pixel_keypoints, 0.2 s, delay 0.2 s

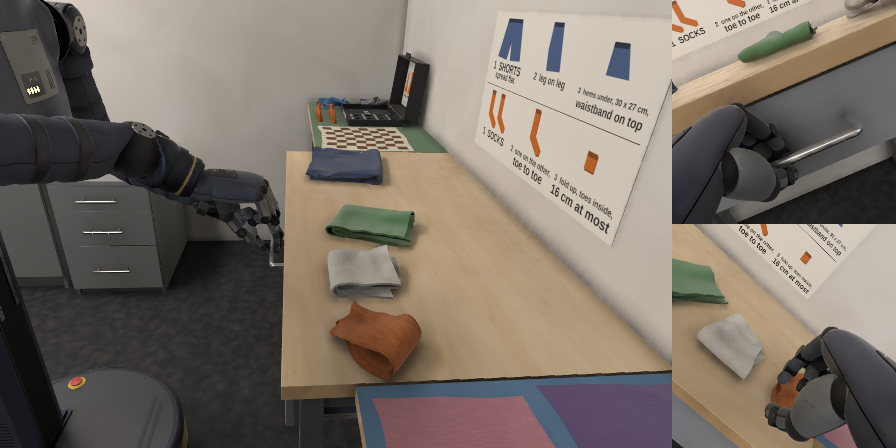R -119 12 706, 29 81 52, 91 -40 12, 12, tips 15 28 124, 15 66 126, 7 43 74, -10 40 66, -22 39 60. L -165 67 1153, 42 90 11, -90 41 12, 0, tips 15 -42 124, 21 -57 125, 4 -52 125, -13 -51 122, -28 -54 110. Base. Camera 624, 4 -89 -45

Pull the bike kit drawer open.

R394411500417514500432504499t500500501i500500500m500500500r500500500l501500499 L415475500432539500438535500t503475487i499516493m501506496r500501500l501502499 B500500500
